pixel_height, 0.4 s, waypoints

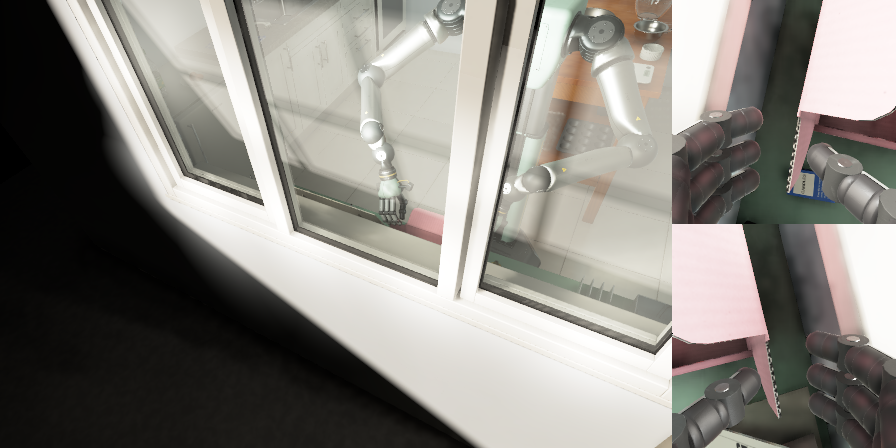R 93 1136 1080, 16 86 -48, -63 -28 -72, 30, tips 0 -25 144, 23 23 146, 0 23 147, -23 23 147. L 311 1133 949, -48 87 -8, 36 28 89, 30, tips 0 25 145, 23 -23 147, 0 -23 146, -23 -23 146. Base. Camera 1365, -8 72 69, 99 11 0

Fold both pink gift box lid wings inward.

R397223196499498501491t500504501i500495500m500495500r500495500 L467247197498499502491t500495500i500505500m500504500r500504500 B500500500
